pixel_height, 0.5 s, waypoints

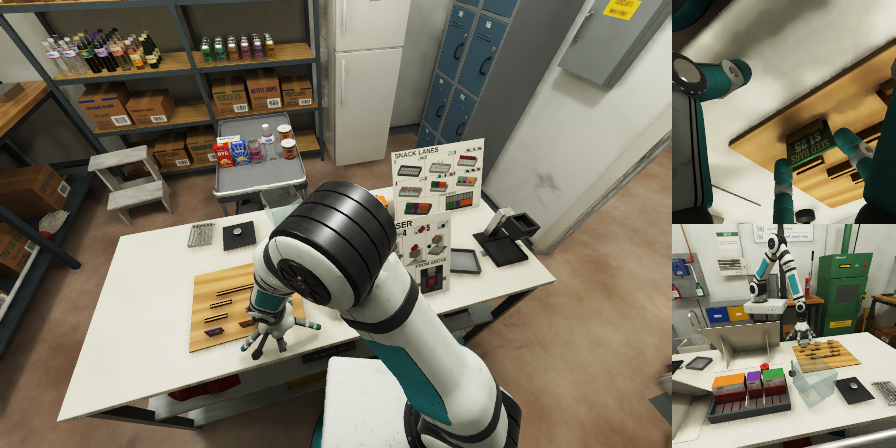R -170 817 289, -5 99 15, -27 -16 95, 90, tips 0 -52 147, 111 -36 131, 32 43 147, -32 43 146, -111 -36 131. Base. Camera 854, 0 76 65, 100 0 0

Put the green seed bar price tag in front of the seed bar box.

R280325037500500500485t500500500i502500498m496498500r504498500l498499498 B500500500
